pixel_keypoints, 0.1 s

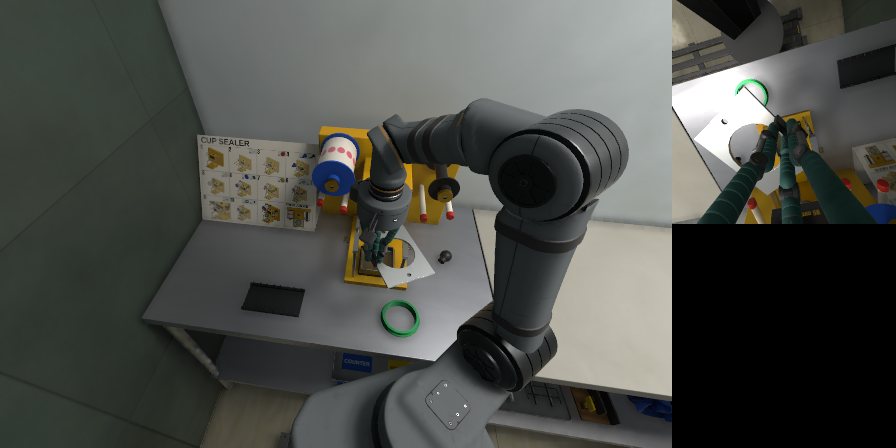R 90 72 701, -1 68 73, -94 23 -23, 15. Base. Head -15 47. Camera 802, 0 -68 -73

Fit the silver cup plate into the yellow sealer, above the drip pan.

R545486503543536502535542504 B500500500
